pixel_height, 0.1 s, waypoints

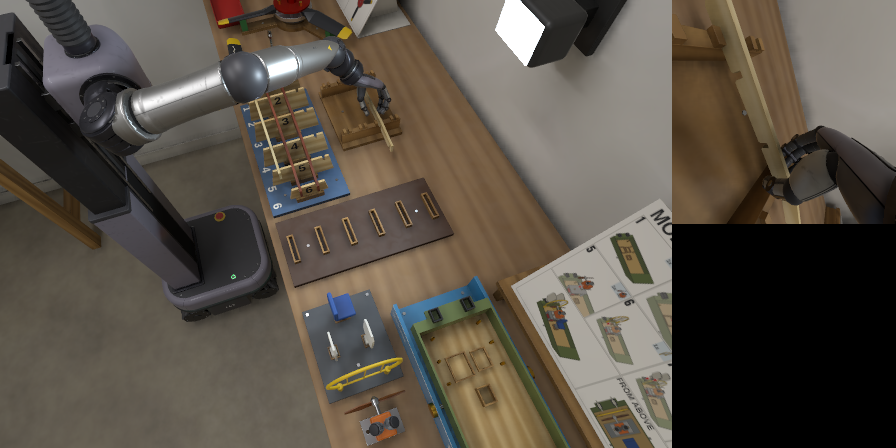R 72 795 775, 11 91 -39, 93 4 36, 22, tips 13 22 104, 18 57 105, 3 56 105, -10 57 102. Base. Camera 843, -3 88 47, 100 4 0

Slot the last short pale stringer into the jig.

R372109048500500500479t501513499i501490498m501491496r500498500 B500501500
